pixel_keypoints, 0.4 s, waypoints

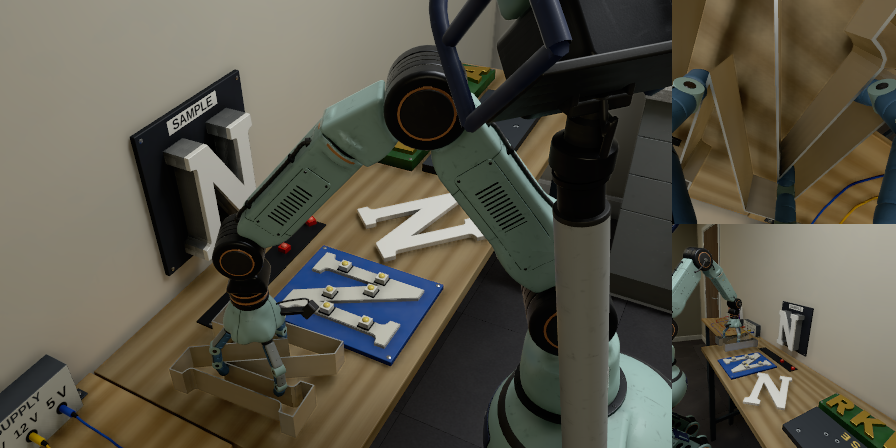R -123 232 1161, 5 80 60, -44 56 -70, 111, tips 0 -68 147, 52 33 146, -52 33 146. Base. Camera 1798, -5 -80 -60

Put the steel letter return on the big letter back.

R446566524469613518436682528t500520499i492479502m509482502 B499501500
